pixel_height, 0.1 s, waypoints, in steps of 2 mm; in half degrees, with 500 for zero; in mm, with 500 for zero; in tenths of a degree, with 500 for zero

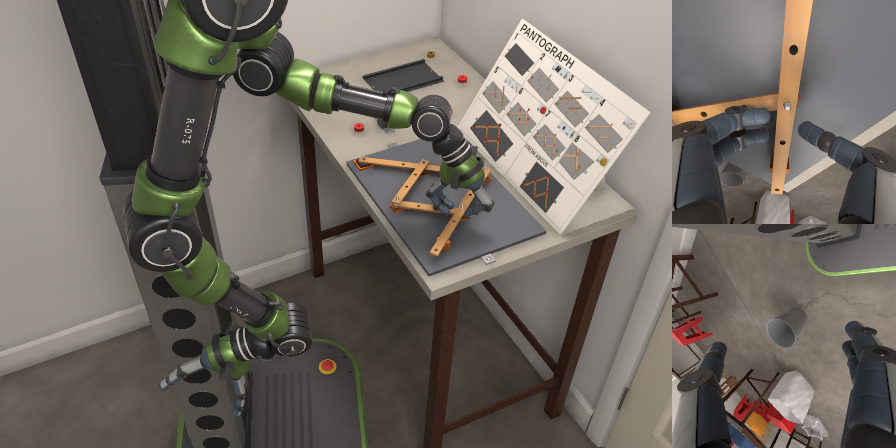R -297 1151 760, -52 85 -14, 85 52 -1, 126, tips 0 -75 146, 12 74 147, -12 74 147. L 217 1033 1114, 1 100 0, 88 -1 -48, 28, tips 0 23 130, 12 -22 131, -12 -22 131. Base. Camera 1869, -3 69 73, 100 4 0

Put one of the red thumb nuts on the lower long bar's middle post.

R201394359501500499500 L457211421500499500499t500500500i500500500m500500500 B500499500
